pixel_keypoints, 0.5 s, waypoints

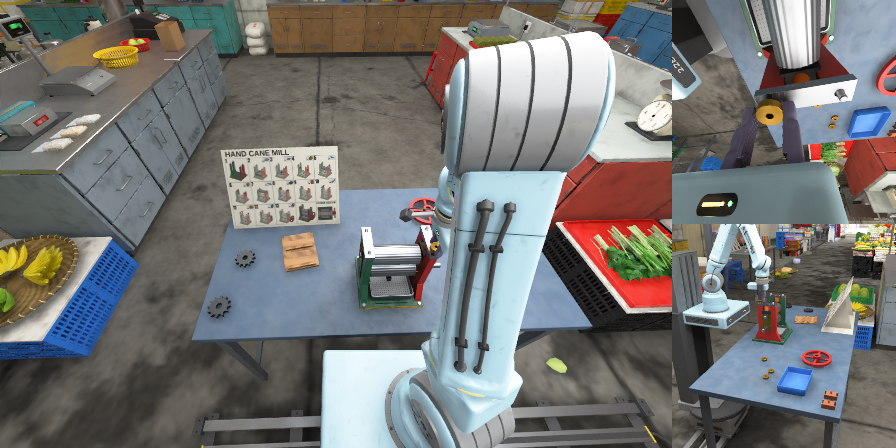R 257 46 657, 0 66 75, -5 -75 66, 29. Base. Head 0 49. Camera 779, 0 -65 -76

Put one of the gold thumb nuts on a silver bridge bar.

R620482492597534510608525479 B500500500
